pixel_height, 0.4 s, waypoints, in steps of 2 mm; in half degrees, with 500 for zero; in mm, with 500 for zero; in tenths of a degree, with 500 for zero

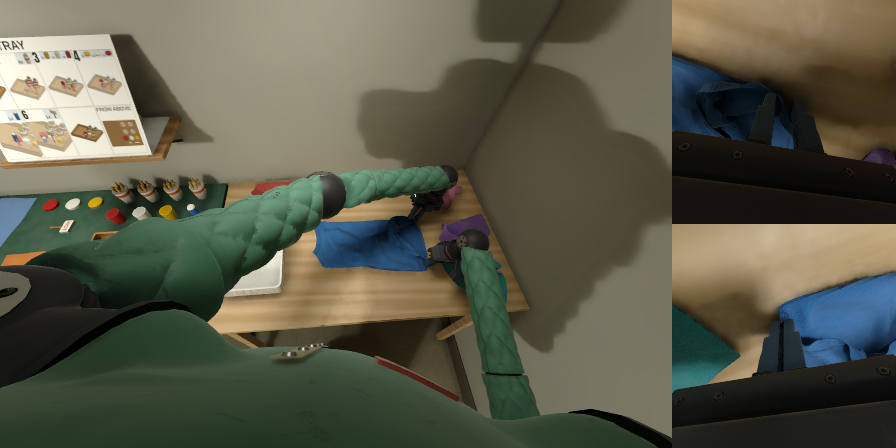R 334 877 403, -34 93 12, -94 -34 -8, 2. L 313 868 604, -30 94 -14, 95 30 -1, 20. Base. Camera 1679, 0 84 55, 100 0 0

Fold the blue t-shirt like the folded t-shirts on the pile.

R427262401500500500498 L416211424501486488511 B500500501
